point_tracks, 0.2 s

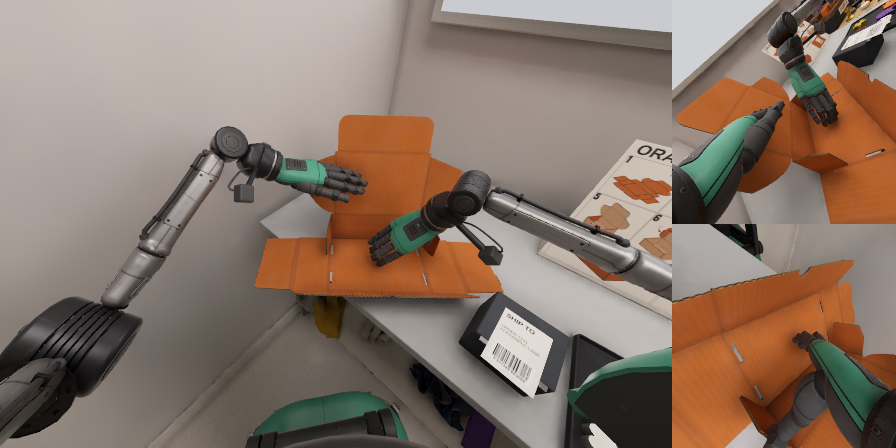R 180 57 551, 26 24 94, -88 46 13, 96, tips 12 -37 105, 22 131 107, 4 130 108, -13 131 104, -31 125 84. L -32 -40 512, 24 57 79, -95 30 8, 28, tips 56 -104 74, 26 -141 100, 5 -153 102, -18 -146 96, -38 -121 88. Base. Head -9 40. Camera 1279, 2 -67 -74
0: (410.6, 237.5, 0.438)
1: (430.0, 235.4, 0.543)
2: (386.6, 256.5, 0.558)
3: (0.012, -0.037, 0.105)
4: (0.022, 0.131, 0.107)
5: (0.004, 0.130, 0.108)
6: (-0.013, 0.131, 0.104)
7: (-0.031, 0.125, 0.084)
10: (302.5, 165.0, 0.418)
11: (311.2, 208.5, 0.514)
12: (331.1, 202.1, 0.510)
13: (0.056, -0.104, 0.074)
14: (0.026, -0.141, 0.100)
15: (0.005, -0.153, 0.102)
16: (-0.018, -0.146, 0.096)
17: (-0.038, -0.121, 0.088)
base: (0.000, 0.000, 0.000)
head: (-0.157, 0.694)

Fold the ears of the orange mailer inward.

0: (408.7, 242.6, 0.450)
1: (429.5, 239.0, 0.553)
2: (387.3, 260.5, 0.570)
3: (0.018, -0.035, 0.107)
4: (0.031, 0.127, 0.110)
5: (0.004, 0.130, 0.109)
6: (-0.013, 0.131, 0.105)
7: (-0.031, 0.125, 0.083)
10: (292.7, 185.5, 0.412)
11: (310.1, 225.9, 0.506)
12: (329.6, 217.8, 0.498)
13: (0.056, -0.105, 0.074)
14: (0.027, -0.143, 0.097)
15: (0.005, -0.154, 0.102)
16: (-0.018, -0.145, 0.097)
17: (-0.041, -0.124, 0.084)
